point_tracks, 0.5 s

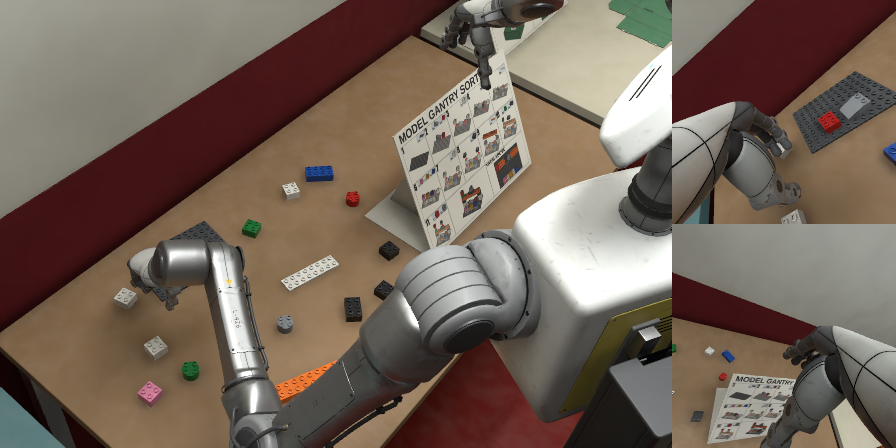R 223 -279 1368, -6 67 74, -37 -70 61, 104, tips 9 -10 133, 25 112 135, 7 113 135, -11 113 131. L -330 130 1497, -7 67 74, 68 57 -45, 45, tips 14 -20 134, 26 -81 136, 6 -81 135, -11 -44 71. Base. Camera 1306, 7 -67 -74
0: (478.0, -0.2, 1.280)
1: (481.6, 82.3, 1.330)
2: (447.9, 41.0, 1.406)
3: (0.009, -0.010, 0.133)
4: (0.025, 0.112, 0.135)
5: (0.007, 0.113, 0.135)
6: (-0.011, 0.113, 0.131)
10: (153.8, 251.1, 1.408)
11: (170.3, 302.5, 1.482)
12: (150.4, 281.5, 1.511)
13: (0.014, -0.020, 0.134)
14: (0.026, -0.081, 0.136)
15: (0.006, -0.081, 0.135)
16: (-0.011, -0.044, 0.071)
base: (0.000, 0.000, 0.000)

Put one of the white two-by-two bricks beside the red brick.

0: (478.0, -0.2, 1.280)
1: (481.6, 82.4, 1.331)
2: (447.8, 41.0, 1.406)
10: (144.4, 292.9, 1.383)
11: (161.6, 343.2, 1.457)
12: (141.9, 320.9, 1.487)
13: (0.013, -0.019, 0.134)
